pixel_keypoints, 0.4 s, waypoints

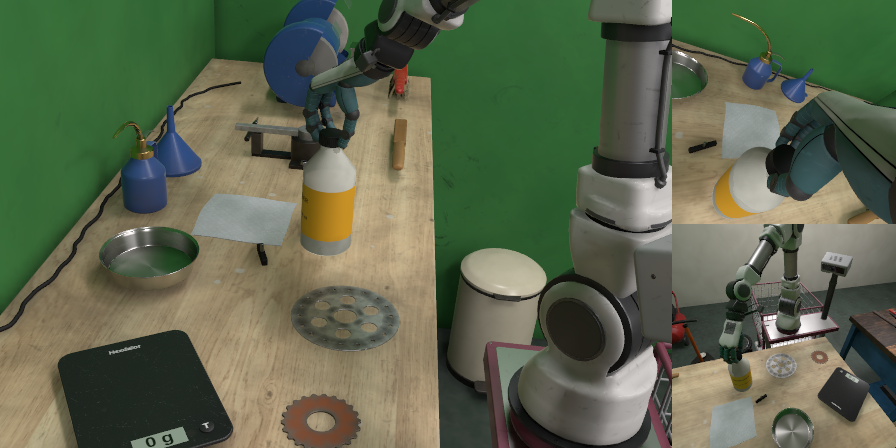R -9 -138 1200, -6 87 49, -78 -34 52, 32, tips 15 23 124, 22 69 125, 4 71 124, -12 65 122. Camera 666, 6 -87 -49

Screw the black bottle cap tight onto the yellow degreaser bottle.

R497267505498384504487371505t504530491i498482495m500491498r500500500
